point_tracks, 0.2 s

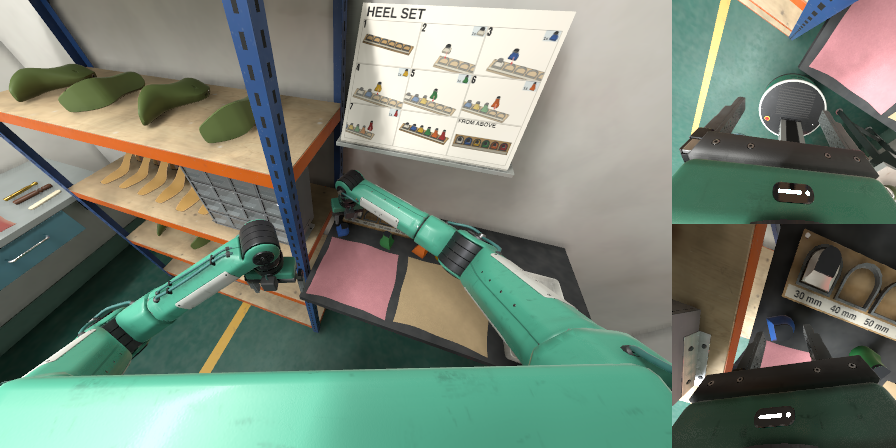R 35 -18 877, -4 51 86, 98 -14 13, 56. L -153 172 607, 0 65 76, 100 -1 1, 110. Base. Camera 729, 0 -65 -76
0: (346.6, 200.2, 0.773)
1: (334.5, 219.8, 0.872)
2: (353.5, 217.1, 0.881)
10: (268.8, 263.9, 0.516)
11: (302.8, 286.0, 0.608)
12: (254.7, 286.9, 0.607)
base: (0.000, 0.000, 0.000)

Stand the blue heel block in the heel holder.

0: (346.6, 204.1, 0.783)
1: (334.6, 223.1, 0.882)
2: (353.4, 220.3, 0.892)
10: (268.8, 264.0, 0.516)
11: (302.8, 286.1, 0.608)
12: (254.7, 286.9, 0.607)
